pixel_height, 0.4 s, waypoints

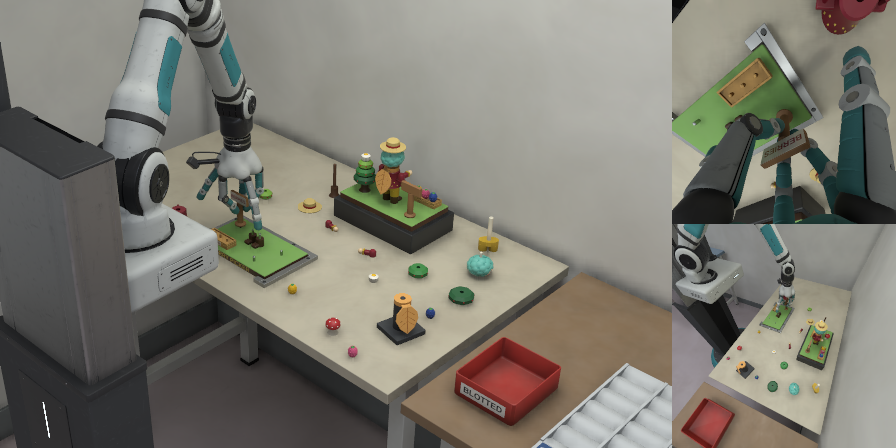R -198 1105 1924, 0 100 -1, 68 0 73, 9, tips 0 -13 146, 97 -32 142, 8 10 146, -7 10 146, -89 -29 145. Base. Camera 1176, 1 51 86, 100 -2 0

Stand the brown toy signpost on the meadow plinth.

R239208064500500500491t500508495i500500500m495495496r505493495l500500500 B500500500
